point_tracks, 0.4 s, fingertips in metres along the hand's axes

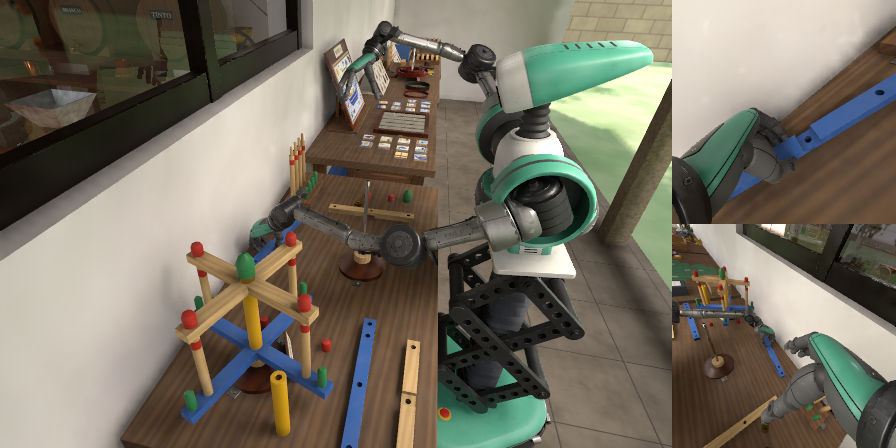R 79 -399 1232, 9 98 19, -90 16 -40, 96, tips 15 -12 123, 21 106 124, 4 106 125, -13 107 122, -28 104 102. L -202 65 1217, 5 73 68, 90 26 -35, 24, tips 17 -27 124, 20 -67 125, 3 -66 125, -12 -65 121, -27 -64 109. Base. Camera 774, 2 -83 -56
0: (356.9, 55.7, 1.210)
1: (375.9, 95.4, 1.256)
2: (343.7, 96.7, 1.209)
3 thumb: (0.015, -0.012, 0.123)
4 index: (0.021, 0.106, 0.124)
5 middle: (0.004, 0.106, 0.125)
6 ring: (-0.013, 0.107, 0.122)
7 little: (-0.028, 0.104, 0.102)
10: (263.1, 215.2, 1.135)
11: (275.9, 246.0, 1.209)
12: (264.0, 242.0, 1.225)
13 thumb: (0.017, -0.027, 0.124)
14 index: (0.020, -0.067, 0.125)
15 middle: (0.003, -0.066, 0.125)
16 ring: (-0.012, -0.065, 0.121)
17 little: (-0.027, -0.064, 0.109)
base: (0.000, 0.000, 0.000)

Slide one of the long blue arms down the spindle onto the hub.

0: (357.0, 55.6, 1.210)
1: (376.0, 95.4, 1.256)
2: (343.8, 96.7, 1.209)
10: (262.7, 209.5, 1.124)
11: (273.6, 240.2, 1.200)
12: (265.6, 237.5, 1.211)
13 thumb: (0.017, -0.056, 0.113)
14 index: (0.020, -0.049, 0.119)
15 middle: (0.004, -0.056, 0.122)
16 ring: (-0.012, -0.063, 0.121)
17 little: (-0.027, -0.062, 0.108)
